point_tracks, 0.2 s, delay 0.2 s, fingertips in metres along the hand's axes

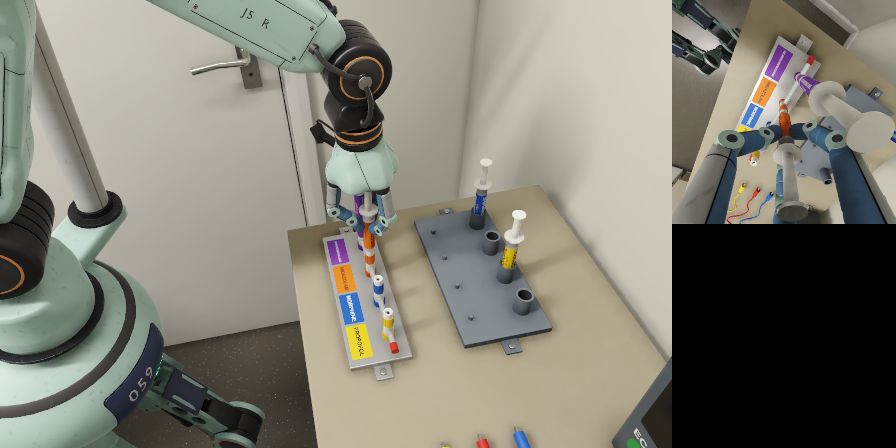R 45 -3 741, 11 70 71, 98 -20 4, 9, tips 0 -10 144, 12 8 145, -11 7 144. Base. Camera 650, -9 -71 -70
0: (359.9, 155.8, 0.656)
1: (356.4, 223.0, 0.740)
2: (376.2, 219.0, 0.741)
3 thumb: (0.000, -0.010, 0.144)
4 index: (0.012, 0.008, 0.145)
5 middle: (-0.011, 0.007, 0.144)
base: (0.000, 0.000, 0.000)

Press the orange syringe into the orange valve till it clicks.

0: (360.9, 155.8, 0.655)
1: (356.7, 223.2, 0.739)
2: (375.4, 219.6, 0.741)
3 thumb: (0.000, 0.008, 0.134)
4 index: (-0.013, -0.008, 0.128)
5 middle: (0.013, -0.007, 0.128)
